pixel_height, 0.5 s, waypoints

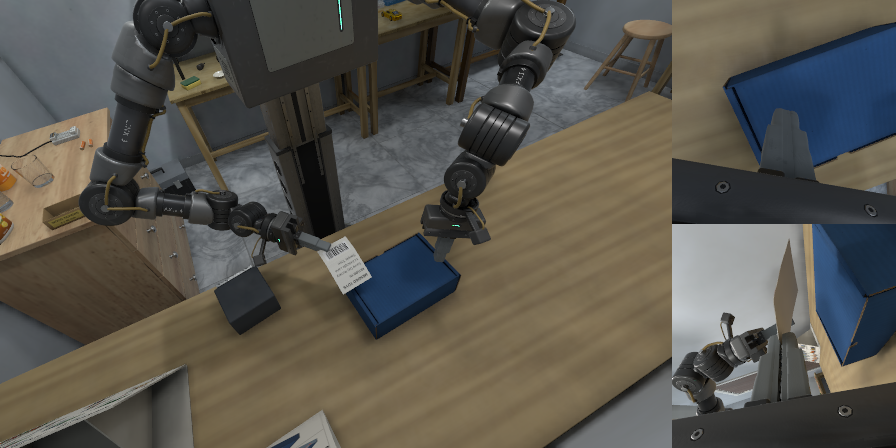R -93 595 441, 91 11 -41, -7 99 12, 0. L 160 608 408, -16 97 -16, -99 -16 4, 0. Base. Camera 762, -9 76 65, 99 11 0

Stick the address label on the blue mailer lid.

R378253124506503504501 L439253154499500500500
